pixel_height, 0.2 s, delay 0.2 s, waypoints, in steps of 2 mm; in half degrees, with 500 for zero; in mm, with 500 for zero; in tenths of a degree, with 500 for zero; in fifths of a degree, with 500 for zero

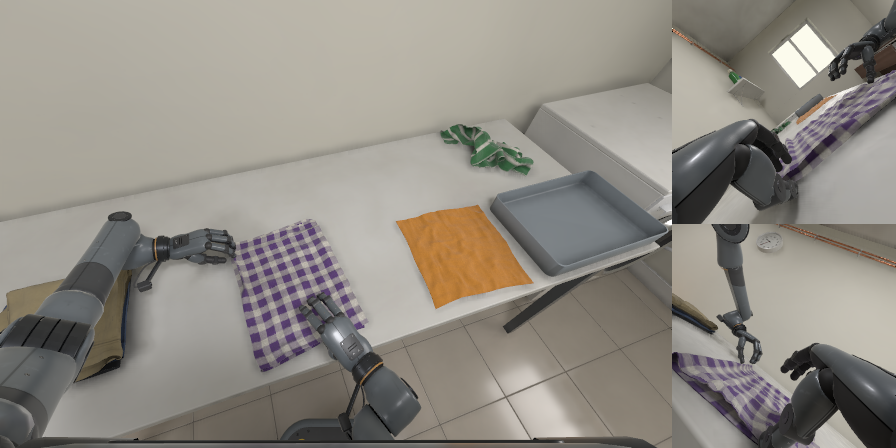R -41 653 231, -46 67 59, -42 -74 52, 82, tips 17 -2 123, 28 96 125, 6 96 125, -17 96 121. L -299 677 425, 56 81 19, -77 59 -25, 22, tips 17 -28 124, 25 -67 124, 6 -66 124, -14 -67 121. Base. Head 0 52. Camera 1504, 0 78 62, 100 0 0

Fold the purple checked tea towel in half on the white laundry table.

R317324424500500501507t500493499i500499500m500499500r500499500 L221257412498500507509t499509501i500500500m500499500r500501500 B500500500 E499500
